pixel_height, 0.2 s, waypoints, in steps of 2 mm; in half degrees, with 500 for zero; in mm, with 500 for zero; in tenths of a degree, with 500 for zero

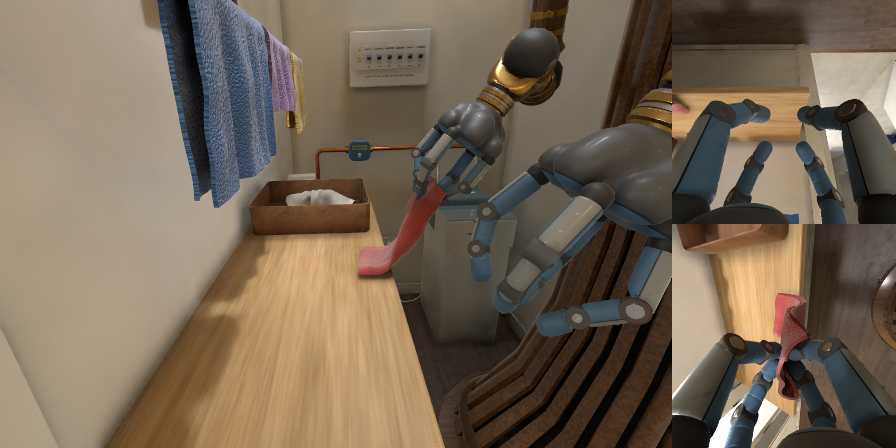R 168 186 635, -57 82 1, 57 40 -71, 10, tips 0 -17 175, 15 2 175, 3 13 175, -15 -2 174. L 181 199 299, -53 85 1, 59 38 -71, 55, tips 0 38 179, 38 0 179, 0 -38 179, -38 0 179. Base. Camera 1202, -1 36 93, 100 3 0

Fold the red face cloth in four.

R429178520501501486490t500505498i489498494m497490494r509502496 L517291502500500500501t500499500i500500500m500500500r500500500 B500500500
